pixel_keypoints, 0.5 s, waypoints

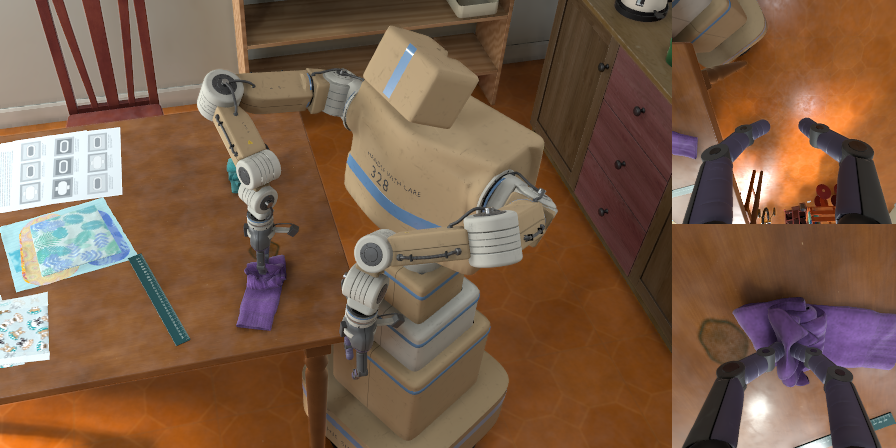R -174 98 1919, 0 69 72, -8 72 -69, 2, tips 0 -6 147, 0 12 148. L 34 279 1581, -8 72 69, 24 69 -68, 30, tips 0 24 146, 0 -23 147. Base. Camera 2265, 1 -70 -72

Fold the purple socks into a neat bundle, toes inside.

R425511498430546506426577490t500475499i500518499 L522650500519723499513689501t500500500i500499500 B500500500
